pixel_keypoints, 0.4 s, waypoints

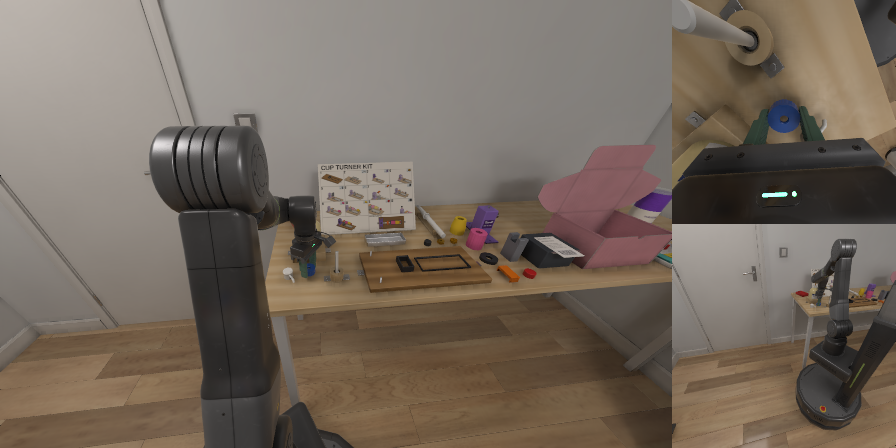R -91 151 748, 0 86 51, -44 46 -77, 42. Head -34 31. Camera 1319, 0 -86 -51

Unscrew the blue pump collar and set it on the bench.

R470525506476561500468575511
